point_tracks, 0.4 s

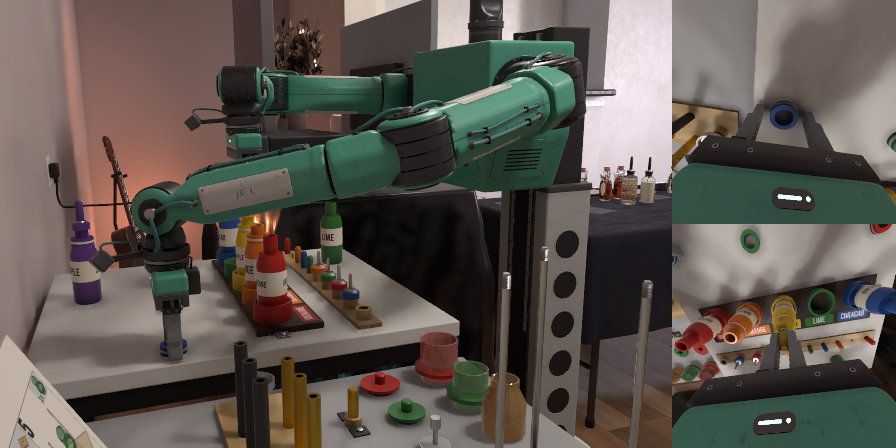R -174 -53 1164, 2 98 20, -34 -18 92, 13. L -246 181 914, 2 98 20, -34 -18 92, 58. Base. Camera 368, -1 -98 -20
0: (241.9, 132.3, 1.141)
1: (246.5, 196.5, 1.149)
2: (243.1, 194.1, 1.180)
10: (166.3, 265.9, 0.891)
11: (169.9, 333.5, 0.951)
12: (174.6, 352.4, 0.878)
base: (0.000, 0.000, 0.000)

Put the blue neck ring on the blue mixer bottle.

0: (241.3, 132.8, 1.141)
1: (247.7, 198.1, 1.135)
2: (241.1, 193.5, 1.194)
10: (166.7, 265.9, 0.890)
11: (170.6, 336.7, 0.937)
12: (173.5, 348.6, 0.892)
